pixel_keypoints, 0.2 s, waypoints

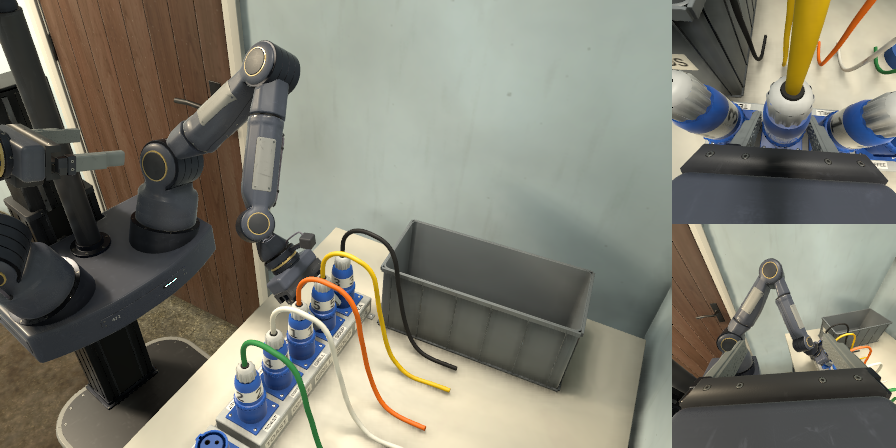R -358 -114 784, 60 -19 77, 78 35 -52, 110. L -22 176 1068, 60 78 15, -51 52 -68, 64. Base. Camera 878, 0 -79 -61

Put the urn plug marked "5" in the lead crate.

R169393500235366500282402500 L451561500482640513494619488 B500500500
